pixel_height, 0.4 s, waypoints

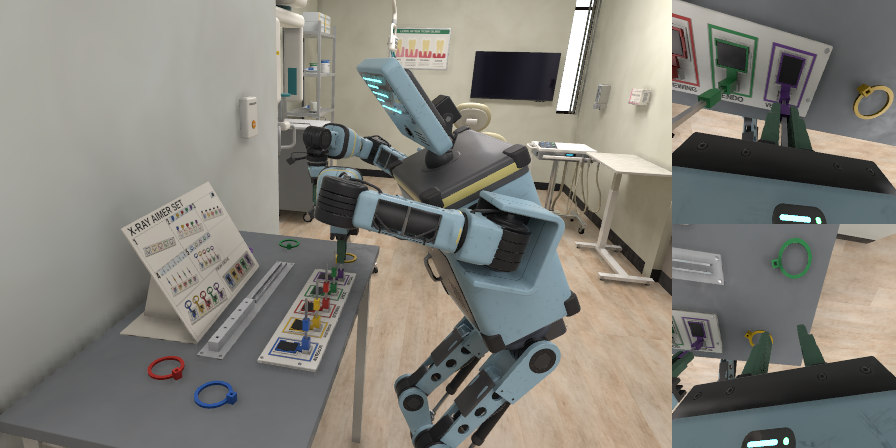R -54 432 1447, 0 100 0, -13 -1 99, 37. L 30 524 1192, 0 100 1, 21 -1 98, 12. Base. Camera 605, 1 33 94, 100 -3 0

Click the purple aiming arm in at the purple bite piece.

R315199174 L341256084500500500488 B500500500
